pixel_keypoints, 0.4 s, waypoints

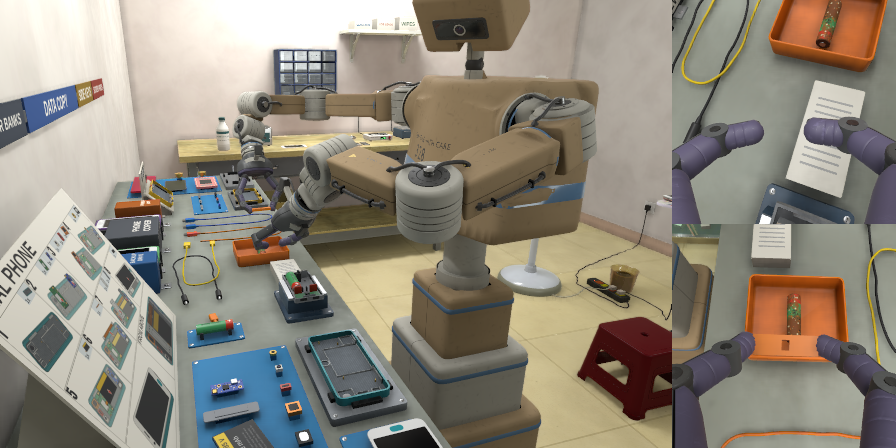R -190 -43 1210, 20 91 -36, -95 10 -29, 40, tips 0 -28 145, 0 29 146. L -136 47 1017, -48 53 70, 78 -10 62, 26, tips 0 21 130, 0 -21 131. Base. Camera 460, 0 -95 -32

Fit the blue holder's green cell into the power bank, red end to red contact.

R418413500434472498416475502t500540480i500443463 L459506457423548436409558413t500501500i500500500 B500500500
